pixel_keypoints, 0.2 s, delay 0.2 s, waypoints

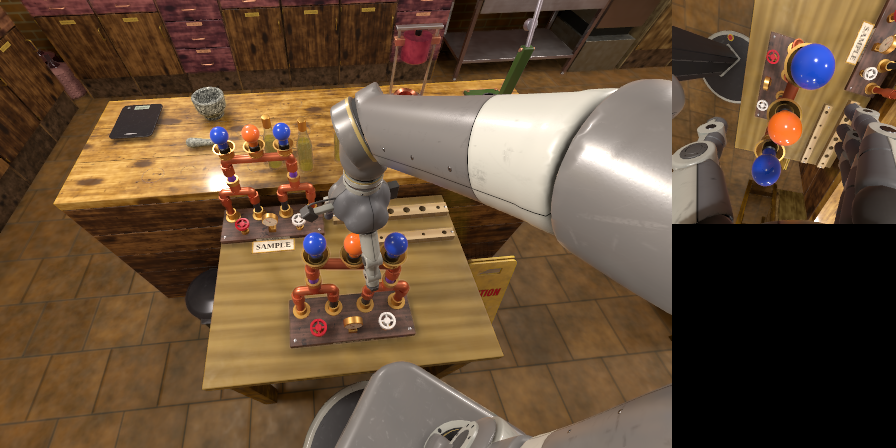R 40 35 615, 0 57 82, -31 -78 54, 152, tips 0 -90 176, 30 88 178, 0 85 179, -30 89 178. Base. Head 32 55. Camera 922, 0 -57 -82

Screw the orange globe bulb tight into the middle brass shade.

R523468502537580500503475503t500498500i500502500m500506499r500502500 B500500500 E499500
